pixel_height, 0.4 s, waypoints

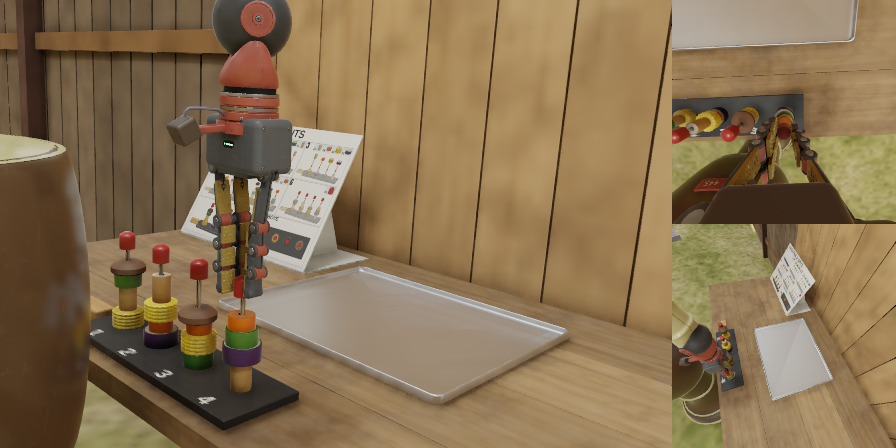R -92 222 727, -1 100 1, 72 1 -70, 20. Base. Camera 372, 1 21 98, 100 -5 0

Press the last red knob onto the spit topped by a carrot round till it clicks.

R243275150500500500540 B500500500
